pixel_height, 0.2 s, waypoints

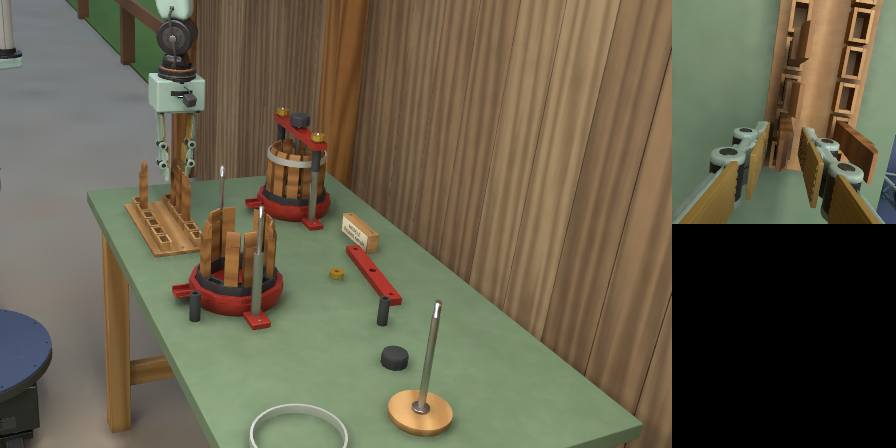R -339 709 1852, 0 100 0, -89 0 -45, 34. Base. Camera 832, 4 40 91, 100 -9 0

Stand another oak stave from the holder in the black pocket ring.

R174171120500500500466 B500500500
